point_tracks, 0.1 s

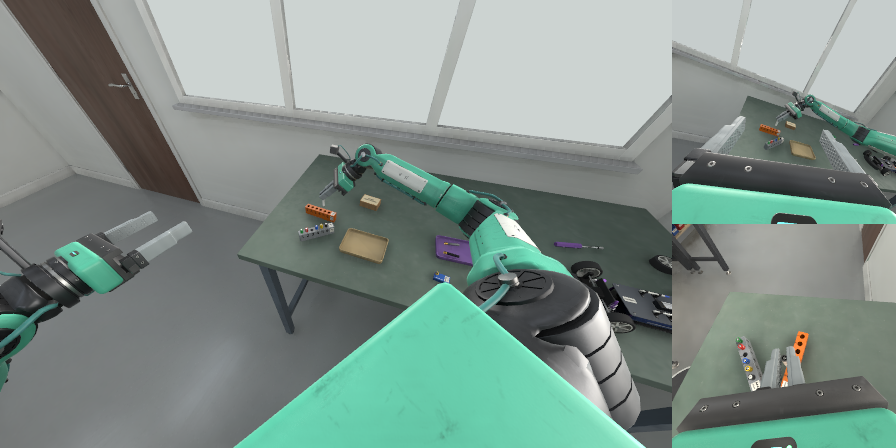R -45 -105 803, -71 51 48, -1 -69 72, 9. L -301 1 391, 48 -56 67, 86 16 -48, 110. Camera 1404, 0 -71 -70
0: (347.3, 173.2, 0.746)
1: (322.4, 196.3, 0.793)
2: (322.6, 191.4, 0.813)
10: (75.3, 272.0, 0.310)
11: (182.1, 230.1, 0.359)
12: (145.5, 217.8, 0.422)

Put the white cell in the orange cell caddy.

0: (348.1, 178.5, 0.765)
1: (323.7, 199.6, 0.818)
2: (324.0, 196.2, 0.832)
10: (75.1, 272.3, 0.310)
11: (181.9, 230.3, 0.359)
12: (145.4, 217.9, 0.422)
